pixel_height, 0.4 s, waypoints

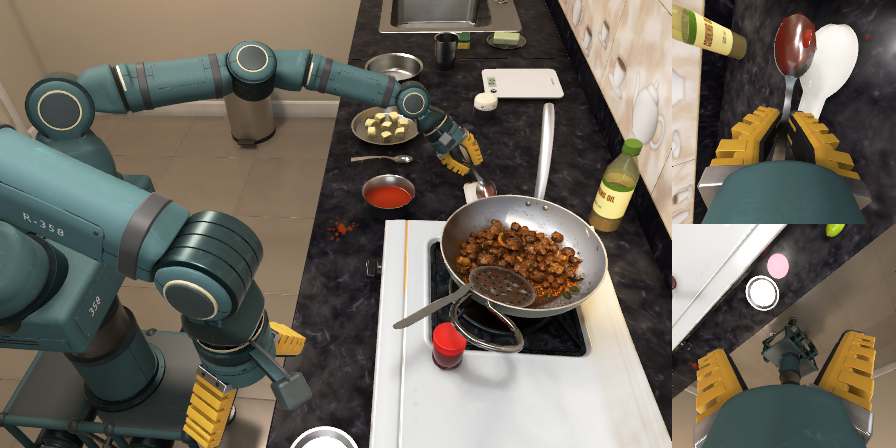R -121 507 290, 0 100 0, -60 0 -80, 87. L 253 732 957, 66 71 -25, -74 66 -7, 5. Camera 836, -4 68 73, 100 6 0

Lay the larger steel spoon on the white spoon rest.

R250389329 L467178058500500500495
